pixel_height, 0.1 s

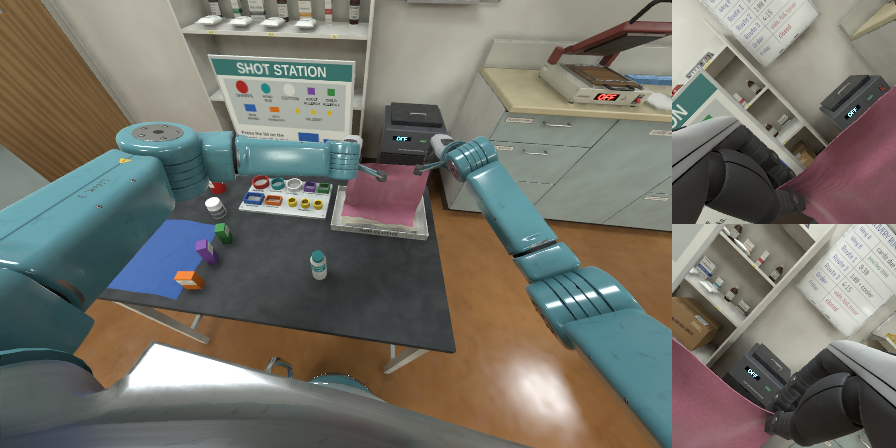R 268 397 541, 6 92 39, 12 -40 91, 0, tips 14 42 125, 21 51 126, 4 49 125. L 49 399 540, 5 92 39, -12 40 -91, 0, tips 16 -39 125, 22 -50 126, 4 -46 125. Base. Camera 609, 0 78 63, 100 0 0

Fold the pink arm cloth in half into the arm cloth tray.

R425164203501500500500t501511497i499491497m501497498 L351164200502500500501t501486496i499510497m500503498 B500500500
